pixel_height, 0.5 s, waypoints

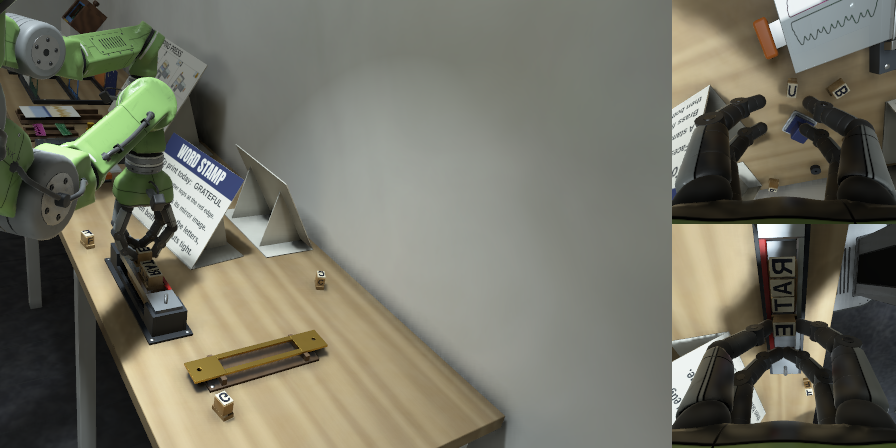R -253 519 876, 0 100 0, -83 0 -56, 19, tips 18 -17 146, 18 18 146, -18 4 146, -18 -7 146. L -385 507 1294, 0 100 -2, -22 2 98, 40, tips 18 28 146, 18 -28 146, -18 -28 147, -18 28 146. Base. Camera 600, 8 43 90, 98 -18 0

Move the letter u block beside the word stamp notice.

R140246080500500500485t500510496i500484494m500485492r500514493 L140161061502497500499t500500500i500500500m500500500r500500500 B500500500
